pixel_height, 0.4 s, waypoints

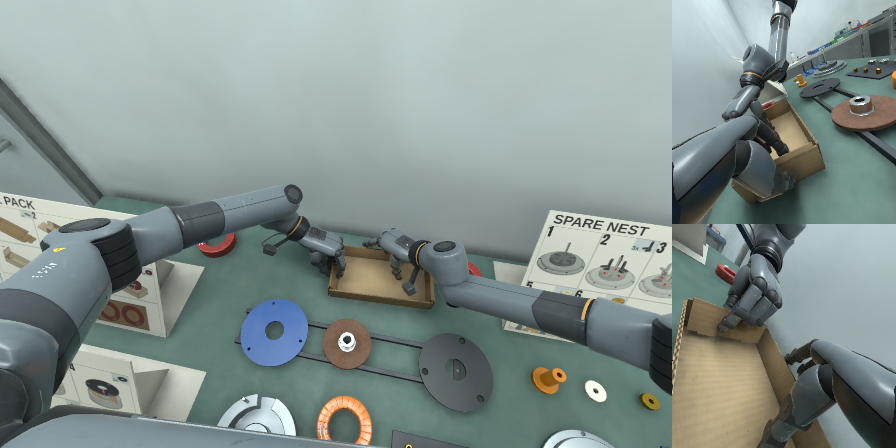R 125 691 427, -14 97 20, -59 -25 77, 75, tips 16 -18 119, 29 105 124, 6 43 75, -13 40 67. L -6 686 380, 20 95 -25, -97 23 8, 2, tips 17 -33 123, 25 -60 124, 6 -45 64, -14 -43 57. Base. Head 6 52. Camera 718, 0 79 62, 100 0 0

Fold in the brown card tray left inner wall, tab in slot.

R382257020501500501499t502501501i500501500m500500501r500500499 L332272024500500501498t502488496i499515494m500500500r500500500 B500500500 E499499
